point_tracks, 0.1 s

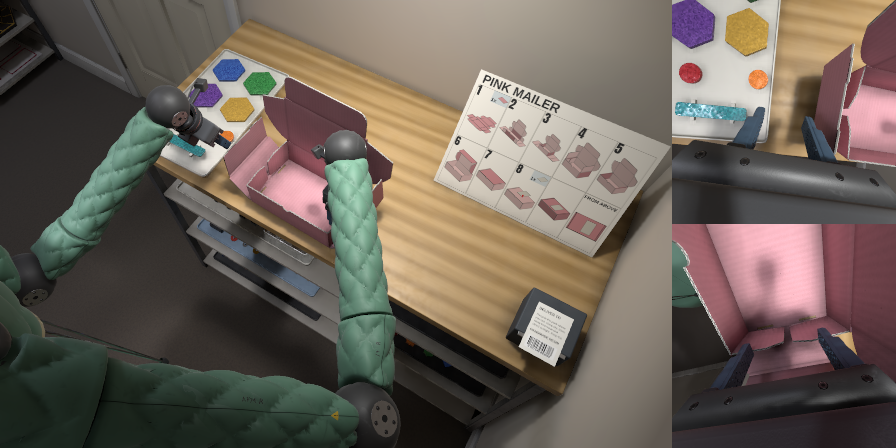R 22 -41 1174, 2 49 87, 55 -73 40, 90. L -295 -213 1240, 26 15 96, 81 51 -30, 53. Base. Camera 1095, -2 -48 -87
0: (344.2, 176.7, 1.069)
1: (331.3, 223.0, 1.152)
2: (357.0, 189.1, 1.195)
10: (189.7, 120.6, 1.125)
11: (226.5, 144.0, 1.229)
12: (204.9, 130.4, 1.250)
base: (0.000, 0.000, 0.000)

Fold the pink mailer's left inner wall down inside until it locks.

0: (344.3, 177.2, 1.072)
1: (331.5, 223.3, 1.155)
2: (357.1, 189.5, 1.198)
10: (204.7, 109.6, 1.143)
11: (240.4, 132.7, 1.247)
12: (217.0, 119.5, 1.269)
